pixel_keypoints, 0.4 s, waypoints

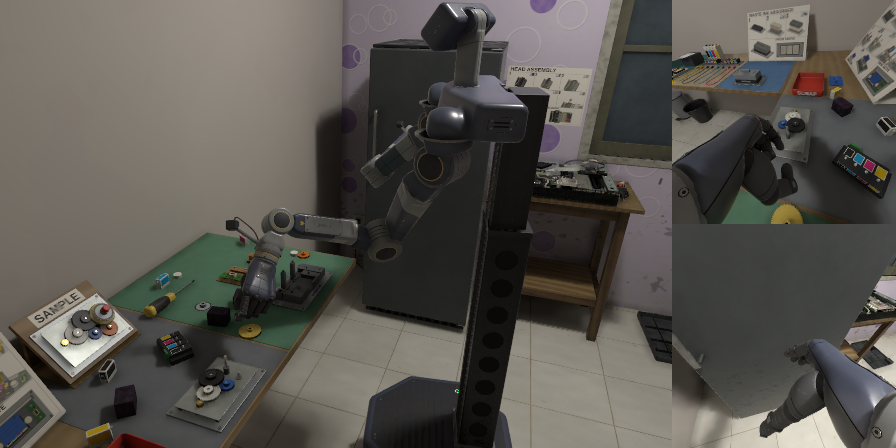R 318 -262 2084, -33 60 73, 79 -24 56, 96, tips 15 -12 123, 21 106 124, 4 106 125, -13 107 122, -28 104 102. L -230 210 1091, -48 84 25, -22 -39 90, 12, tips 18 -28 107, 18 -65 108, 7 -43 74, -10 -40 66, -21 -39 60. Base. Camera 733, 1 -92 -40

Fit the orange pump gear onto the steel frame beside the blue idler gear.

R583380500562413500580406500t500500500 L446533605427582614424593611t500500500m500500500r500500500l501500499 B500500500
